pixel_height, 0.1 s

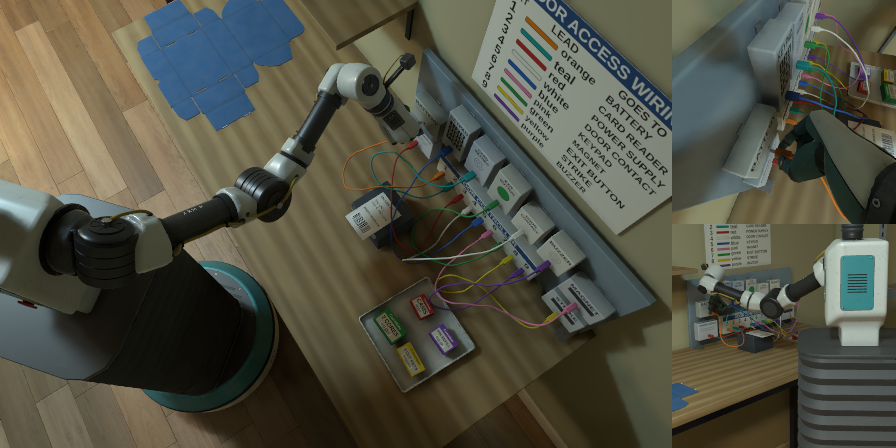R 139 1048 657, 33 82 47, 52 26 -82, 0, tips 9 40 123, 16 62 127, 7 45 63, -10 43 56, -22 42 51. Base. Camera 1216, -4 93 36, 100 5 0

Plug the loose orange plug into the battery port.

R414125165498504502500t505514495i502485495m500500500r500500500l501499501 B500500500
